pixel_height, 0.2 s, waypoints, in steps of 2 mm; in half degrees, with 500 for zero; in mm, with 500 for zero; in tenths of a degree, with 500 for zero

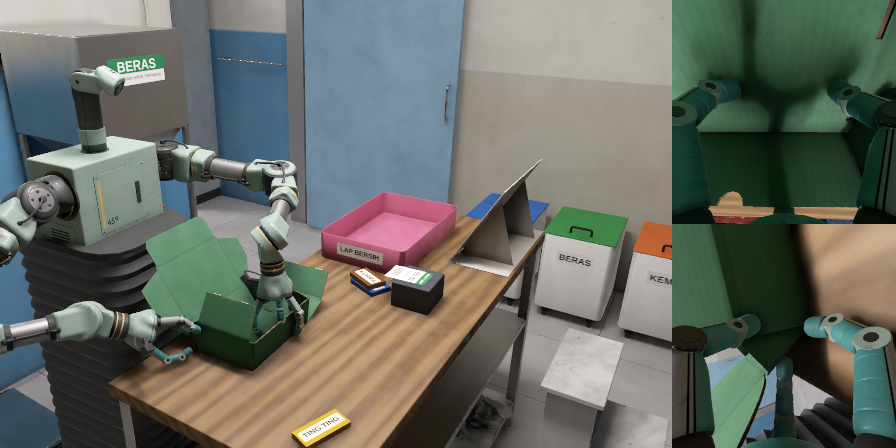R -341 768 1167, 82 43 38, -54 80 27, 47, tips 0 -33 145, 26 15 144, -27 17 145. L -140 795 1263, 7 100 -5, -2 5 100, 88, tips 0 52 147, 45 -26 147, -45 -26 146. Base. Camera 1664, 0 38 93, 100 -1 0

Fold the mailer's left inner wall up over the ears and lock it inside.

R196332456530499504487t500506500i496498501m506496500 L278332423500500498485t500494501i500511501m501500500 B500500500
